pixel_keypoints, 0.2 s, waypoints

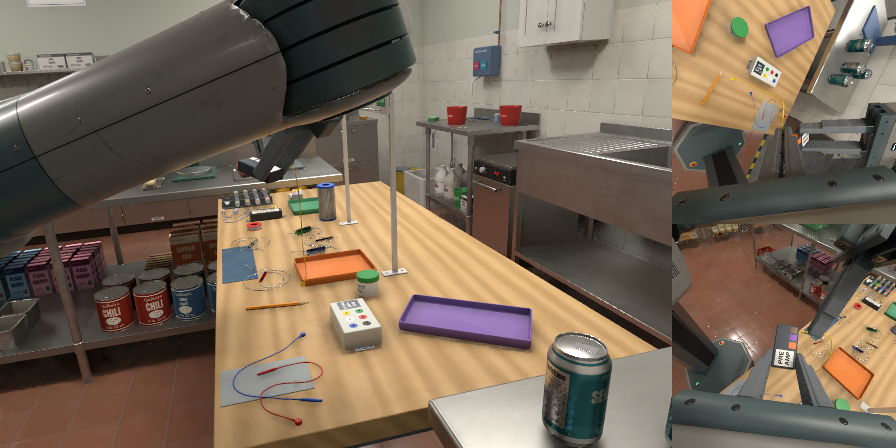R -111 -94 794, -52 59 62, 59 -27 76, 39. L -131 -131 865, 29 91 -31, 63 -42 -65, 4. Camera 479, -6 -95 -30

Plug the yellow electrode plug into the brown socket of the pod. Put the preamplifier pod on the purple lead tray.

R468341500425421505445414495 L415316500432391502427399498
